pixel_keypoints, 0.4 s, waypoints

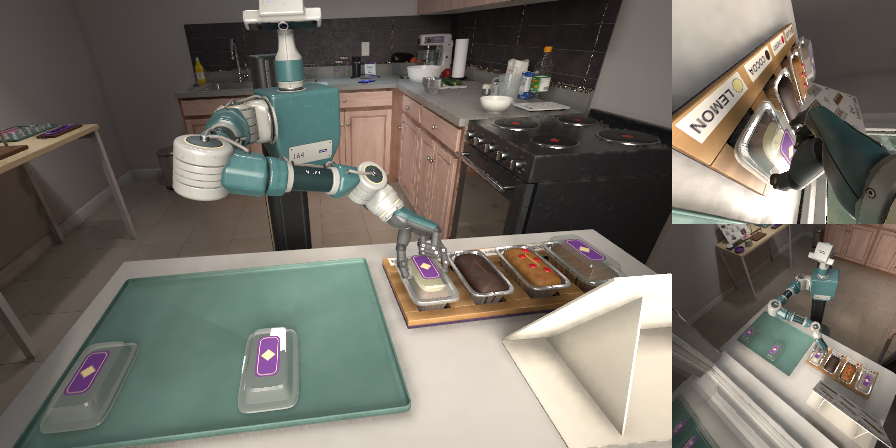R 188 97 731, 11 99 -10, 99 -11 6, 48, tips 8 3 123, 12 88 125, 6 45 65, -10 42 57, -22 42 52. Base. Camera 516, -4 -87 -49

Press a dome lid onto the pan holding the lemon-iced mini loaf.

R580487496574572500599569500t508511501i503490501m500500500r500500500l501499501 B500500500
